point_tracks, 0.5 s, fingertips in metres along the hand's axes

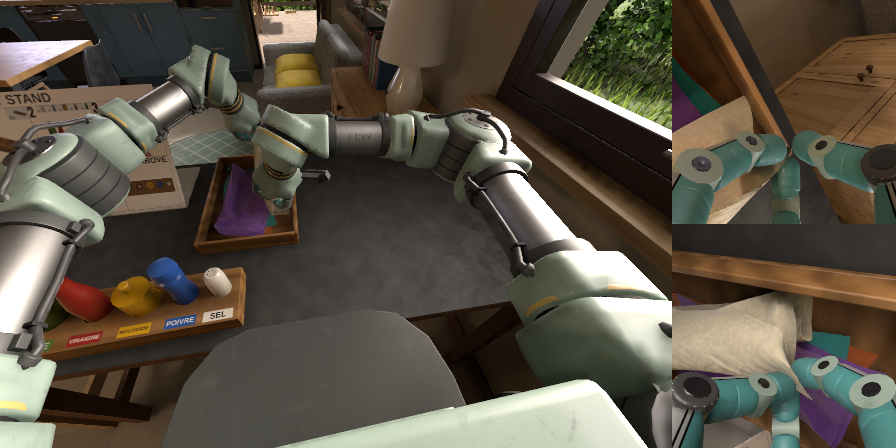R -144 -67 577, -30 25 92, -40 85 -36, 0, tips 0 -1 139, 10 8 148, -7 5 146. L -223 -255 688, 5 8 100, -24 -97 9, 5, tips 0 15 147, 8 -3 146, -8 -3 146. Base. Head -10 48. Camera 478, 0 -66 -75
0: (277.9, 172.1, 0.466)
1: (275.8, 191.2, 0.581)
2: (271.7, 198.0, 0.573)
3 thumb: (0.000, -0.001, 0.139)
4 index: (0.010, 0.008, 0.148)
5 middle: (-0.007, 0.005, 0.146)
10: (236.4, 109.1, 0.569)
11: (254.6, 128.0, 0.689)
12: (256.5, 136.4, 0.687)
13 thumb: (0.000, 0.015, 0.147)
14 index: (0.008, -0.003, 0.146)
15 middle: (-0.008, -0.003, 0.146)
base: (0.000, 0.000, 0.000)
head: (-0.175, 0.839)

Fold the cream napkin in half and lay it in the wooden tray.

0: (279.4, 176.0, 0.474)
1: (277.6, 193.9, 0.589)
2: (273.4, 200.7, 0.582)
3 thumb: (0.000, 0.005, 0.135)
4 index: (0.003, 0.002, 0.144)
5 middle: (-0.003, 0.002, 0.144)
10: (237.4, 104.9, 0.566)
11: (255.7, 125.4, 0.687)
12: (257.2, 132.1, 0.685)
13 thumb: (0.000, 0.014, 0.147)
14 index: (0.003, -0.003, 0.144)
15 middle: (-0.005, -0.003, 0.145)
head: (-0.176, 0.839)
